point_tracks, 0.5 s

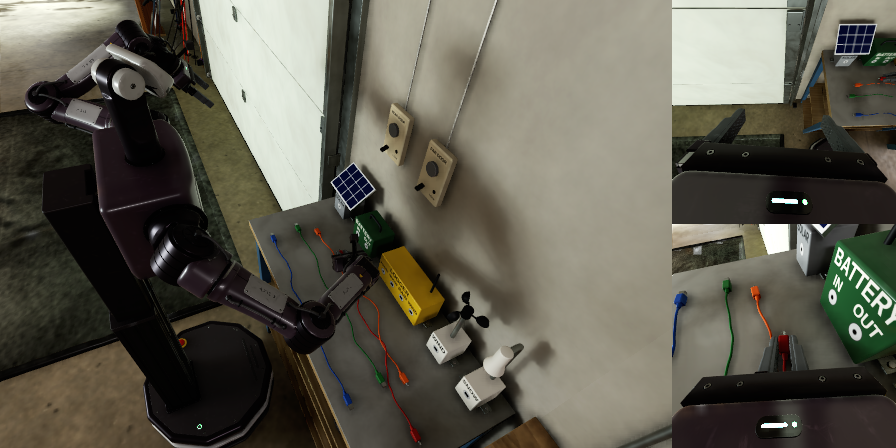R 21 104 1340, -26 -17 95, 96 -15 23, 15. L -440 -442 1306, 53 38 76, 34 72 -60, 110. Base. Camera 1909, 7 -68 -73
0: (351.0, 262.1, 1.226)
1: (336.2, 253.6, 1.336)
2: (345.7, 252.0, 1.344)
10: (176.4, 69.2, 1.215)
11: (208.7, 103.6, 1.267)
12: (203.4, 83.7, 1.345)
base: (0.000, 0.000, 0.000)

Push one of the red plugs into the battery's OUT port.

0: (342.1, 260.3, 1.207)
1: (338.8, 250.2, 1.325)
2: (344.6, 250.8, 1.325)
10: (176.0, 69.2, 1.214)
11: (208.4, 103.6, 1.267)
12: (203.0, 83.7, 1.345)
